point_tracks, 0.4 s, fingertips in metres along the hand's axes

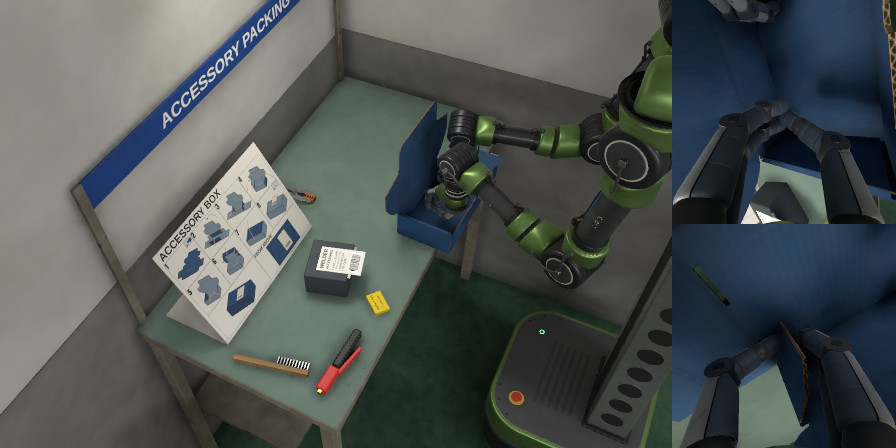R 319 -119 1941, -28 68 68, -76 28 -59, 0, tips 0 -10 141, 12 5 146, -12 3 145. L 263 -49 1806, -27 16 95, 47 88 -1, 0, tips 0 3 144, 12 -3 146, -12 -4 146. Base. Camera 2259, -5 -65 -76
0: (462.6, 150.6, 1.859)
1: (447.8, 181.0, 1.947)
2: (443.2, 182.7, 1.935)
3 thumb: (0.000, -0.010, 0.141)
4 index: (0.012, 0.005, 0.146)
5 middle: (-0.012, 0.003, 0.145)
10: (452.4, 196.0, 1.692)
11: (434.8, 208.0, 1.806)
12: (431.3, 201.5, 1.806)
13 thumb: (0.000, 0.003, 0.144)
14 index: (0.012, -0.003, 0.146)
15 middle: (-0.012, -0.004, 0.146)
base: (0.000, 0.000, 0.000)

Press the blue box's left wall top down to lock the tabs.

0: (462.5, 150.7, 1.860)
1: (447.7, 181.2, 1.947)
2: (443.2, 182.8, 1.935)
3 thumb: (0.000, 0.004, 0.134)
4 index: (0.012, -0.009, 0.140)
5 middle: (-0.012, -0.012, 0.137)
10: (446.3, 211.0, 1.741)
11: (430.5, 224.0, 1.854)
12: (425.4, 218.9, 1.853)
13 thumb: (0.000, 0.004, 0.144)
14 index: (0.012, -0.003, 0.145)
15 middle: (-0.012, -0.005, 0.146)
